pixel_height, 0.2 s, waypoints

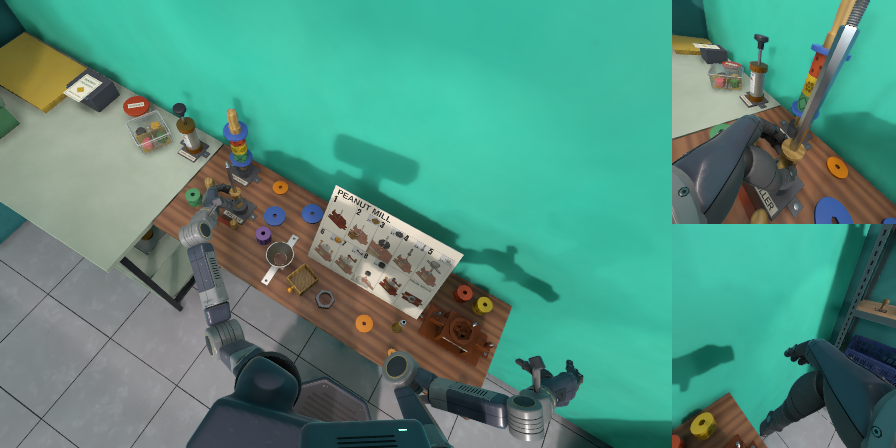R 612 982 100, 20 81 55, 98 -19 -8, 96, tips 15 -12 123, 21 106 124, 4 106 125, -13 107 122, -28 104 102. L -231 1145 627, 61 65 45, 59 0 -81, 23, tips 15 -28 124, 23 -67 125, 7 -66 125, -11 -43 56, -22 -42 51. Base. Camera 1245, 8 90 43, 100 -9 0

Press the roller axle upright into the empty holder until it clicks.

R544363263500500500500 L233196100500500500485t502476492i498512496m500512495r500500500l501501501 B500500500
